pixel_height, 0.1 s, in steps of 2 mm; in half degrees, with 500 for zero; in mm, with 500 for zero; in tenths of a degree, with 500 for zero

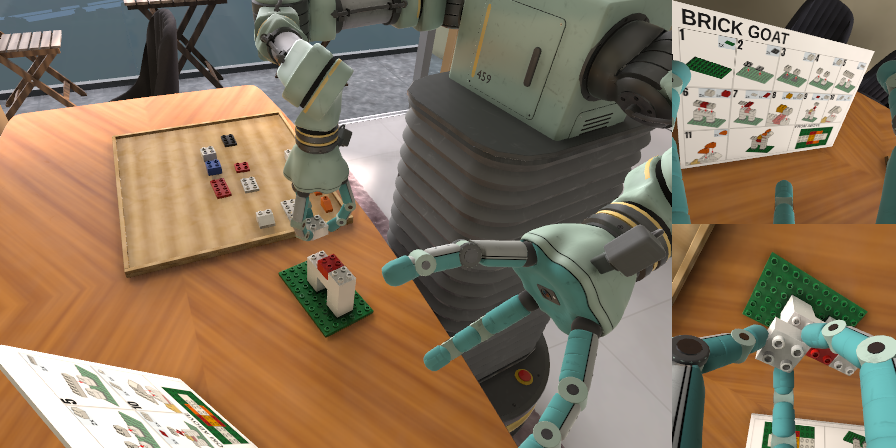R -13 473 553, 0 100 1, 55 1 -84, 31, tips 0 -22 145, 21 12 146, -21 12 146. L 100 296 194, -83 39 -41, -54 -76 36, 142, tips 0 82 147, 71 -41 147, -71 -41 147. Base. Camera 1345, 3 65 76, 100 -4 0

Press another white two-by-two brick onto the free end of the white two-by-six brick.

R319237431499500500485t500510496i483492492m517492493 L451357524 B500500500
